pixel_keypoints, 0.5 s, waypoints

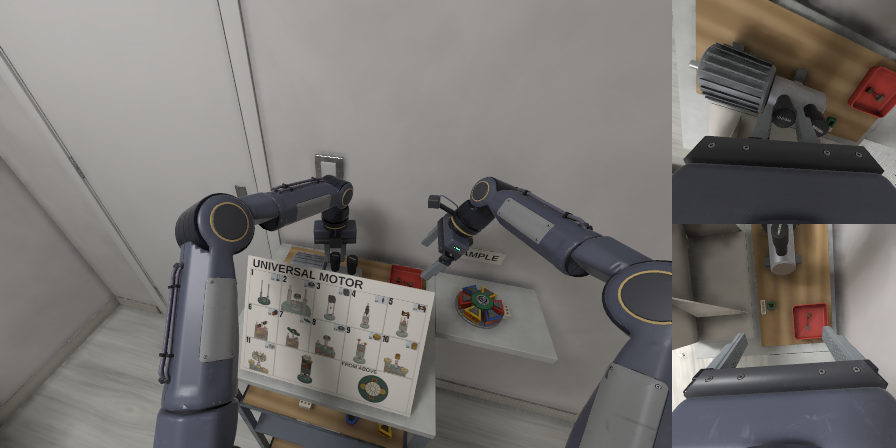R 233 86 732, -41 64 66, 24 -62 75, 110. L -2 95 823, 0 77 64, 100 -1 1, 30. Base. Camera 748, 0 -77 -64

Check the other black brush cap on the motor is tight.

R621505500 L498500500502548497495547503
